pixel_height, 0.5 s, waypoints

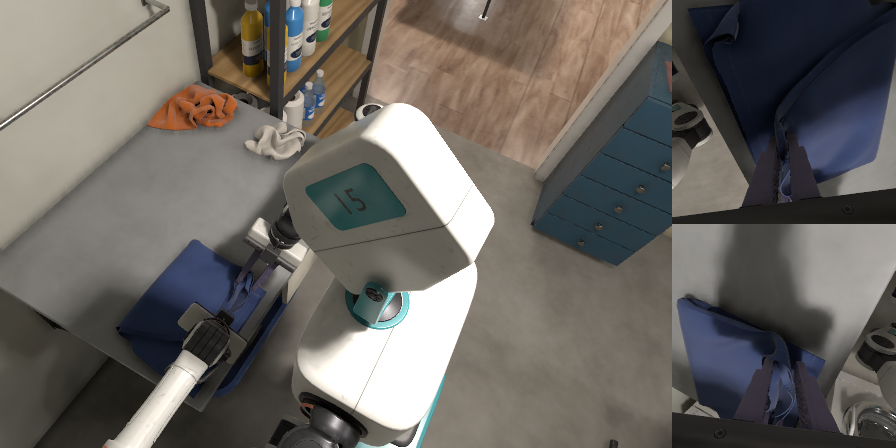R -89 992 477, -43 88 -22, 86 32 -39, 28. L -142 993 373, -6 88 48, -82 -32 48, 12. Base. Camera 1201, 10 83 55, 99 -12 0

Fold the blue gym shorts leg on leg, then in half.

R250283207492502481518 L221322208489497484531 B500500500
